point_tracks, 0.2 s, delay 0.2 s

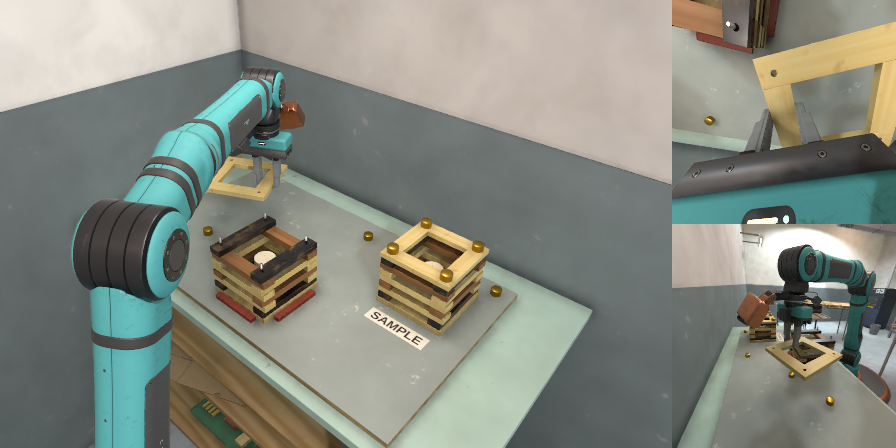R -161 -104 1229, -2 82 57, -97 -16 20, 32. Base. Camera 789, 2 -82 -57
0: (264.2, 132.5, 1.160)
1: (277.5, 180.7, 1.223)
2: (256.9, 177.6, 1.234)
base: (0.000, 0.000, 0.000)

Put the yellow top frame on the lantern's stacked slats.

0: (270.4, 137.6, 1.116)
1: (283.0, 185.7, 1.186)
2: (262.5, 186.1, 1.182)
